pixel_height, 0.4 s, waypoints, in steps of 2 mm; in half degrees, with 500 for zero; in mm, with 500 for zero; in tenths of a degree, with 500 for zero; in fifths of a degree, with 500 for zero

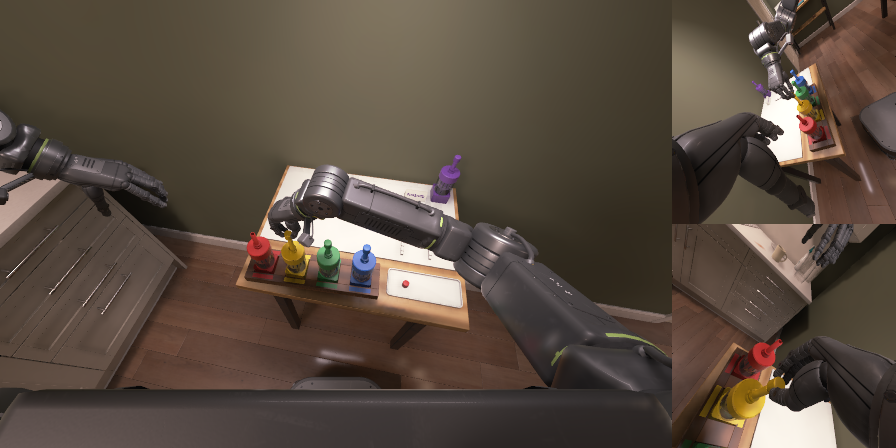R -110 500 323, -1 100 3, -93 -2 37, 11, tips 13 26 104, 20 50 105, 5 51 105, -8 35 47, -18 35 43. L -388 390 311, -1 100 0, -97 0 -26, 81, tips 13 10 103, 18 -89 104, 3 -90 105, -11 -90 102, -24 -88 86. Base. Head 0 55. Camera 1557, 0 82 57, 100 0 0

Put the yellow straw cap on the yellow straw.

R288236520502500501489t501515495i499493498m499493497r500499500l500500500 L133206584499499500500 B500500500 E502500
